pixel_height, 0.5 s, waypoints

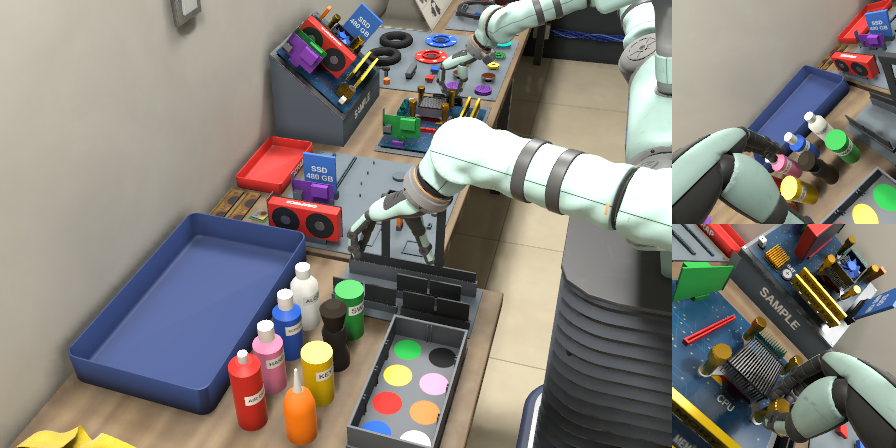R 256 779 1621, 1 100 0, -92 1 39, 10, tips 12 28 105, 20 50 105, 5 51 105. L 56 607 771, 6 100 -2, 94 -6 -33, 81, tips 13 10 103, 18 -89 104, 3 -90 105. Base. Camera 841, -2 58 81, 100 4 0

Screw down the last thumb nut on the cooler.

R450090063501618501490t503517494i499493497m500492496 L393252234 B500500500
